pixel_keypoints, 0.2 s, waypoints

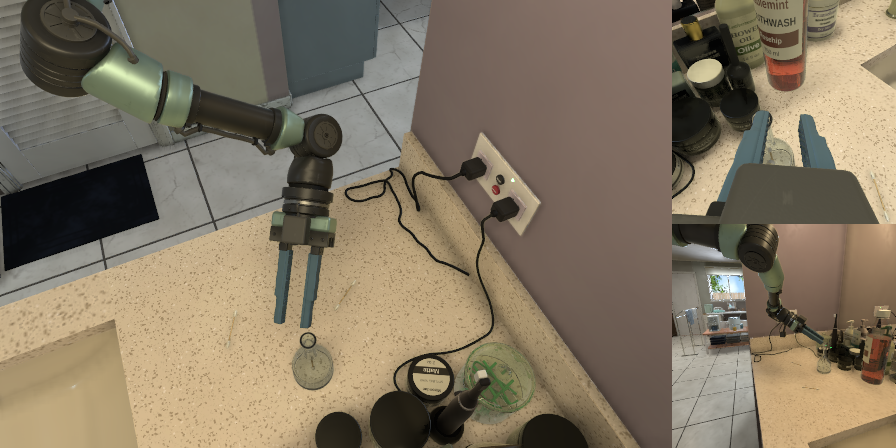R -58 125 639, -12 99 -2, -96 -11 25, 26. Camera 762, -1 -55 -83

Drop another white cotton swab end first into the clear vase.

R465501503467637500437626511
